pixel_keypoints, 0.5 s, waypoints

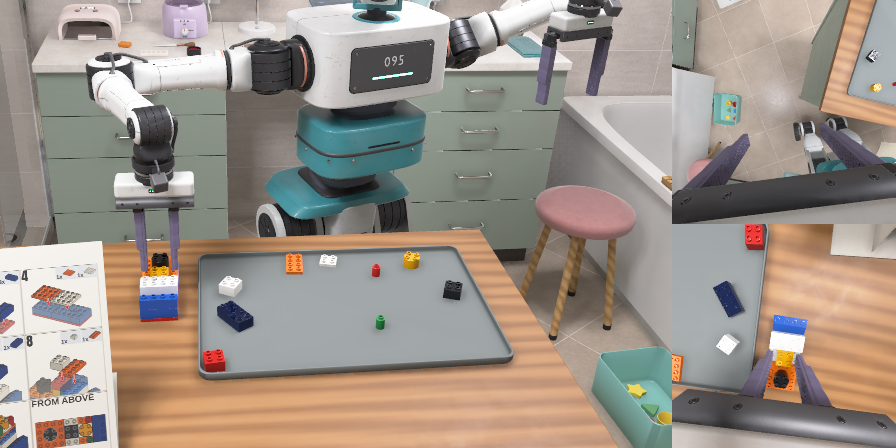R -312 67 1447, -5 88 47, -99 3 -16, 40. L 475 -268 1677, -5 88 48, -87 20 -45, 128. Base. Camera 838, 5 -88 -48

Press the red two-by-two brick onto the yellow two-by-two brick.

R353519415376611422336616417 L740218500 B500500500
